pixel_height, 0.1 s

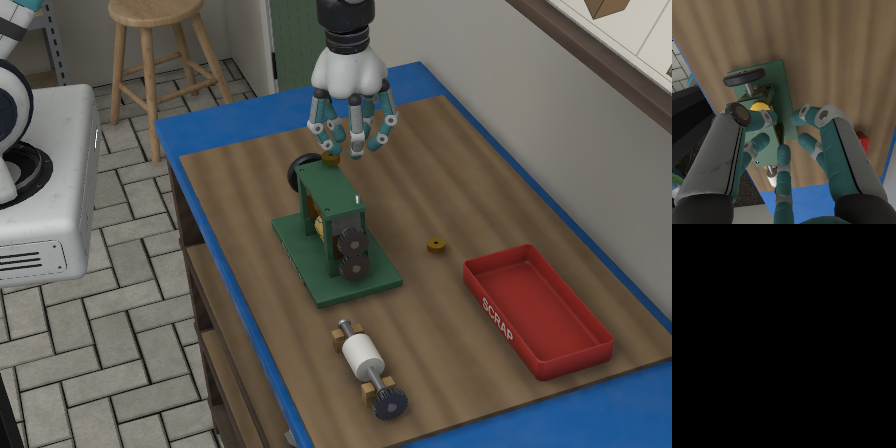R -23 805 1332, 0 100 -1, 68 0 -73, 38, tips 0 -27 146, 26 -8 147, 16 22 147, -16 21 147, -26 -8 147. Base. Camera 986, -3 58 81, 100 6 0

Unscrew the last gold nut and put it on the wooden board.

R344133188500549500501t500500500i500500500m500500500r500500500l500500500 B500500500
